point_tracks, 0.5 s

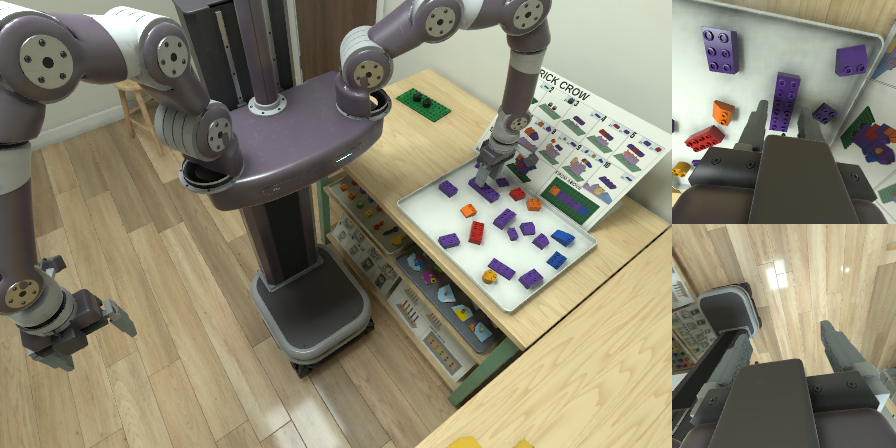R -407 206 642, 2 60 80, -83 45 -32, 94. L 443 -136 1102, 2 60 80, 84 -44 31, 42. Base. Camera 866, -2 -60 -80
0: (54.5, 315.0, 0.546)
1: (131.2, 325.1, 0.660)
2: (62.3, 362.1, 0.624)
10: (499.3, 145.8, 1.006)
11: (493.1, 172.7, 1.112)
12: (477.9, 181.2, 1.092)
base: (0.000, 0.000, 0.000)

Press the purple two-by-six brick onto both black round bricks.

0: (54.4, 314.9, 0.546)
1: (131.1, 325.1, 0.660)
2: (62.3, 362.0, 0.624)
10: (499.0, 145.3, 1.006)
11: (492.9, 172.2, 1.112)
12: (477.7, 180.7, 1.093)
